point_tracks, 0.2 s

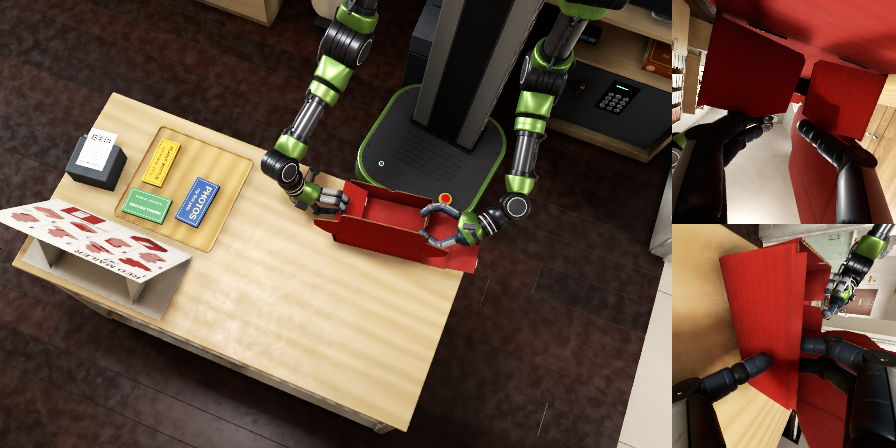R 19 -34 1827, 85 41 33, 45 -27 -85, 24, tips 0 -21 125, 12 22 131, -12 18 130. L 236 1 1797, -97 -10 22, -14 98 -15, 36, tips 0 23 144, 12 -29 146, -12 -31 146. Base. Camera 2548, 1 -32 -95
0: (303.3, 191.8, 1.788)
1: (338.3, 212.8, 1.846)
2: (345.8, 208.2, 1.808)
3: (0.000, -0.021, 0.125)
4: (0.012, 0.022, 0.131)
5: (-0.012, 0.018, 0.130)
10: (469.8, 228.2, 1.771)
11: (422.7, 233.9, 1.793)
12: (425.2, 213.3, 1.801)
13: (0.000, 0.023, 0.144)
14: (0.012, -0.029, 0.146)
15: (-0.012, -0.031, 0.146)
base: (0.000, 0.000, 0.000)

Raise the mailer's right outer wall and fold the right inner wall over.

0: (303.8, 194.3, 1.792)
1: (340.3, 213.5, 1.844)
2: (345.2, 210.3, 1.819)
3: (0.000, -0.020, 0.125)
4: (0.012, 0.021, 0.130)
5: (-0.012, 0.008, 0.126)
10: (468.9, 229.6, 1.775)
11: (421.7, 236.8, 1.798)
12: (424.7, 212.4, 1.805)
13: (0.000, 0.032, 0.146)
14: (0.012, -0.030, 0.146)
15: (-0.012, -0.030, 0.146)
